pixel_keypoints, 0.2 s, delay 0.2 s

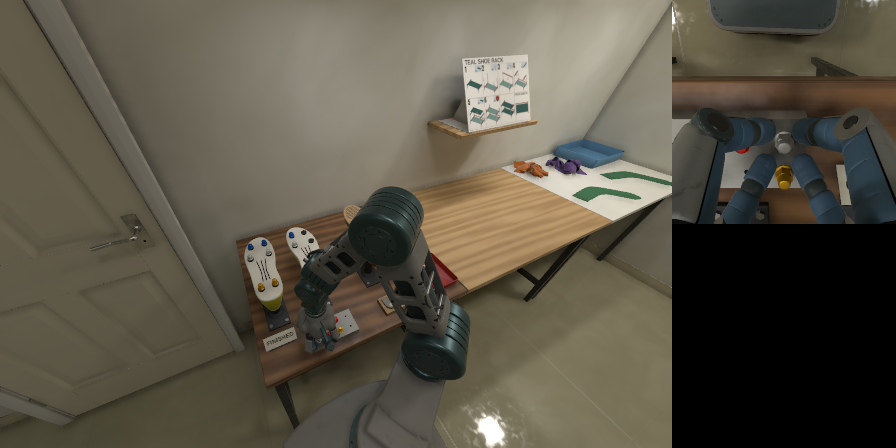R -55 349 754, 0 77 64, -94 -22 27, 27, tips 0 -23 158, 23 0 157, 0 23 158, -23 0 157. Base. Camera 794, 0 -77 -64

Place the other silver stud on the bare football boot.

R479638506487672507476665504t500506500i495500500m500494500r506500500 B500500500
